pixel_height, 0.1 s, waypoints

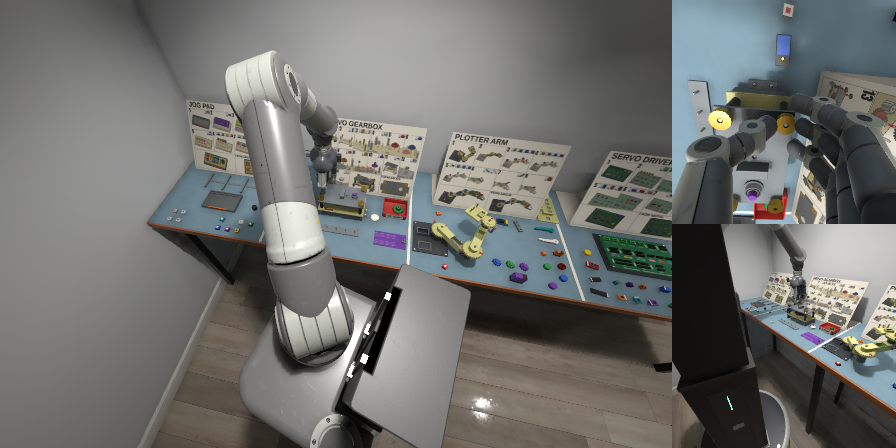R -44 758 721, 0 100 4, 15 -4 99, 19, tips 0 -20 175, 30 15 177, 0 23 179, -30 15 177. Base. Head -64 56. Camera 873, 0 83 56, 100 0 0

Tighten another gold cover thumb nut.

R324180115500552500486t500508497i500499500m500490497r500500500 B500500500 E501500
